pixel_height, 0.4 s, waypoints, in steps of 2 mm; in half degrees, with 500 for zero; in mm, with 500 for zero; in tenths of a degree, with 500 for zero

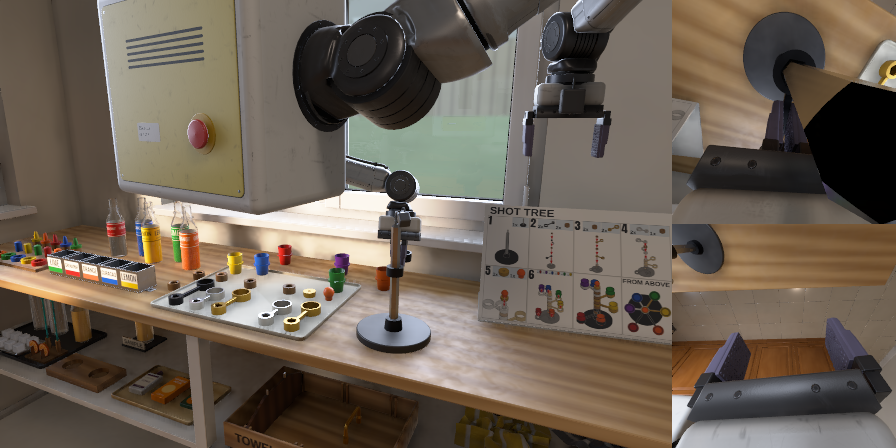R 374 56 754, 0 100 0, 96 0 -28, 94. L 143 331 1000, -7 97 -25, -97 0 25, 7. Base. Camera 1294, 0 23 97, 100 0 0

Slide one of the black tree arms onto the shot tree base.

R561148619 L396288447500500500493 B500500500
